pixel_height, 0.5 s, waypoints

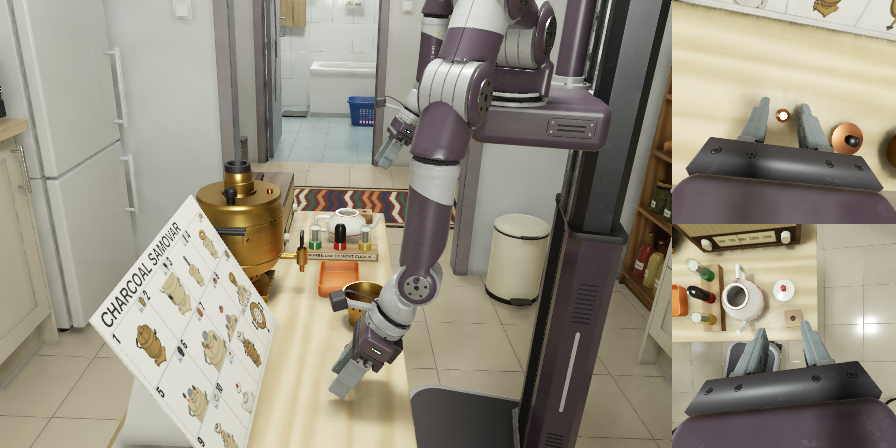R 137 423 1475, -49 87 -5, -11 0 99, 46. L 20 584 744, -51 86 5, 9 -1 100, 40. Base. Camera 608, 1 38 92, 100 -2 0

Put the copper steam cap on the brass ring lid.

R382160186500499499500 L340379022499501500460 B500500500
